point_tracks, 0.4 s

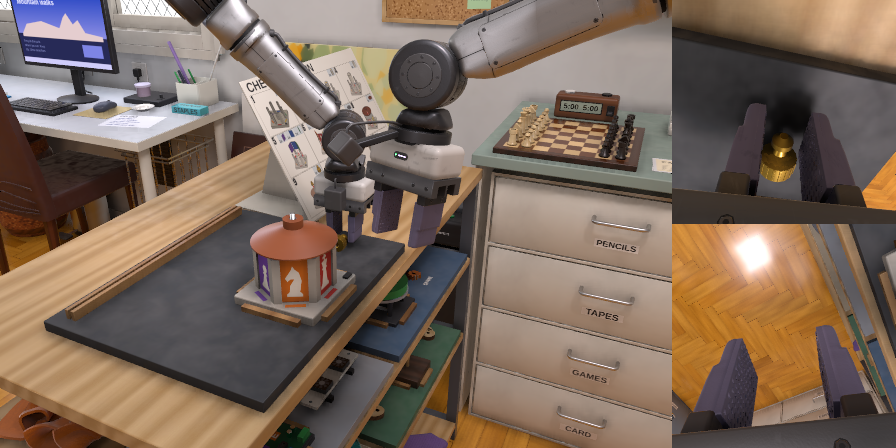R 78 5 699, -12 95 30, -70 -29 65, 44. L 16 11 1066, 1 91 42, 90 17 -40, 27. Base. Camera 513, -2 -90 -43
0: (420.1, 123.7, 0.663)
1: (424.8, 235.5, 0.678)
2: (382.0, 219.1, 0.719)
10: (343.6, 165.1, 1.015)
11: (356.3, 231.9, 1.056)
12: (332.3, 227.2, 1.075)
base: (0.000, 0.000, 0.000)

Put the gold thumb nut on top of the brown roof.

0: (420.0, 123.5, 0.664)
1: (424.7, 235.4, 0.678)
2: (381.9, 218.9, 0.720)
10: (343.7, 169.3, 1.018)
11: (351.9, 234.8, 1.063)
12: (336.8, 231.8, 1.075)
